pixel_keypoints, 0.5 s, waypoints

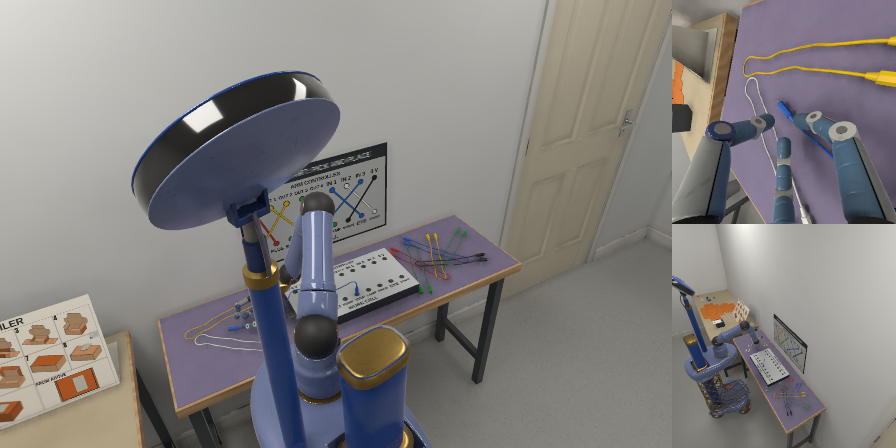R -322 328 1509, -68 66 32, 72 51 47, 26, tips 0 -21 146, 18 10 147, -18 11 146. Base. Camera 1157, -6 -82 -57

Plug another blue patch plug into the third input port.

R420621510394649510403654507t500500500i500500500m500500500 B500500500
